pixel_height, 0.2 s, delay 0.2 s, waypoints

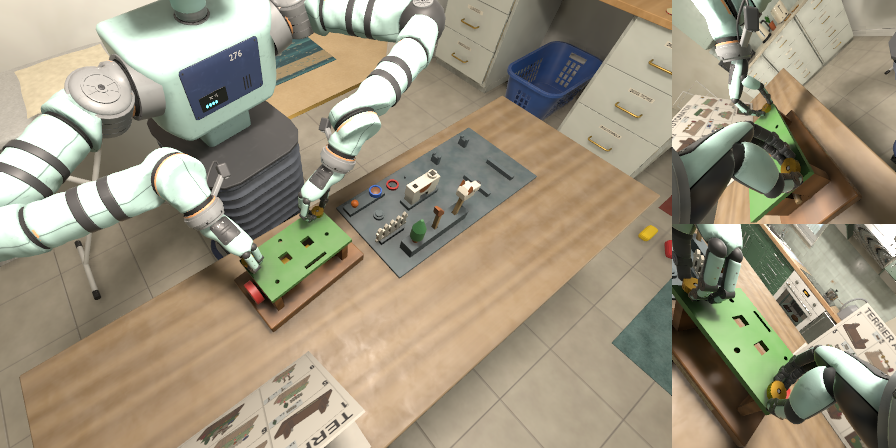R -175 579 298, -1 100 1, 75 1 -66, 18, tips 11 23 104, 20 54 105, 5 54 105. L -48 579 411, 1 100 1, 70 -1 71, 17, tips 14 -25 104, 20 -53 105, 6 -55 105. Base. Camera 699, -1 84 54, 100 1 0

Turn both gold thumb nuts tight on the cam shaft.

R248258120498588500485t505516496i499492498m500491497 L316209120500588502484t498492498i500502499m500503499 B500500500
